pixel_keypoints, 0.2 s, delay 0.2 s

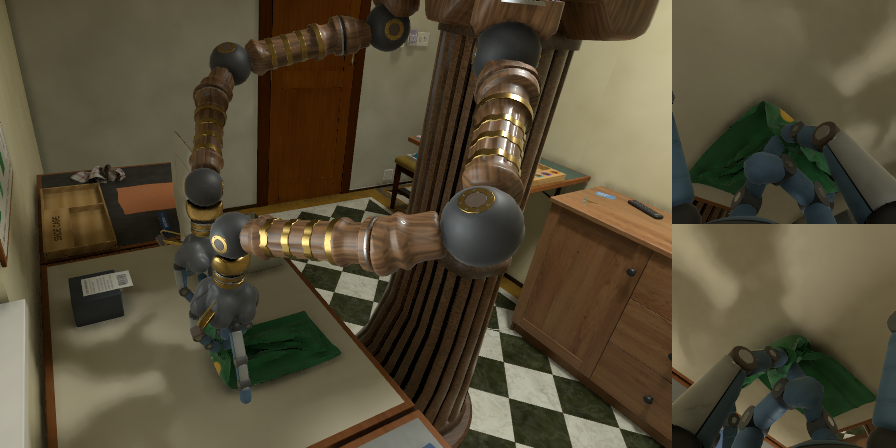R -302 187 1041, -8 94 33, 85 -10 52, 1, tips 0 -8 177, 146 0 157, -1 13 179, 26 0 113. L -241 250 934, -22 82 53, -85 11 -52, 1, tips 0 9 178, 146 0 157, -1 -12 179, 26 0 113. Base. Camera 1568, 9 -88 -47

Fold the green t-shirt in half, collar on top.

R370547501368619503374617500t500507496i499500501m501490495r500500499 L391614501383678503389676500t500494496i500500500m501508496r500500499 B500500500
